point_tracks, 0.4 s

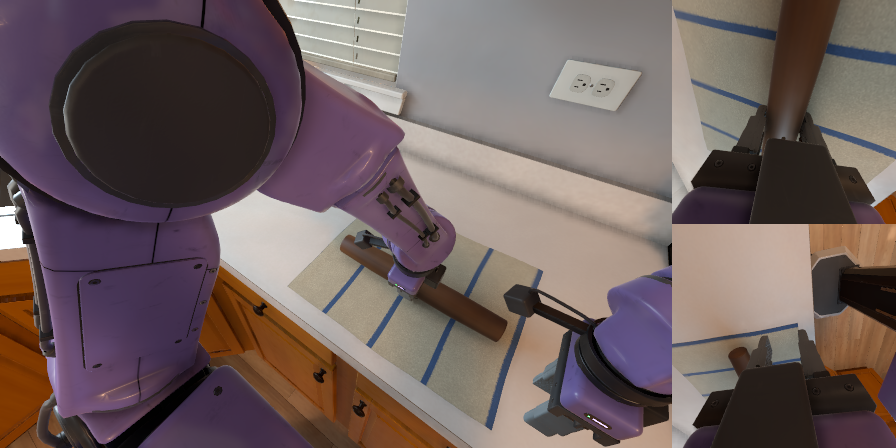R 254 217 354, 0 70 71, -60 57 -56, 40. L 151 111 566, 21 46 86, -57 77 -28, 48. Base. Camera 508, 0 -70 -71
0: (610.6, 367.4, 0.269)
1: (549.2, 380.6, 0.371)
2: (539.3, 425.6, 0.338)
10: (414.5, 258.2, 0.463)
11: (404.0, 295.3, 0.556)
12: (421.5, 266.2, 0.575)
base: (0.000, 0.000, 0.000)

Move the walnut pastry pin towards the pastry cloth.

0: (610.5, 367.5, 0.268)
1: (549.2, 380.7, 0.371)
2: (539.3, 425.8, 0.337)
10: (414.5, 258.3, 0.463)
11: (401.6, 299.3, 0.554)
12: (423.8, 262.5, 0.578)
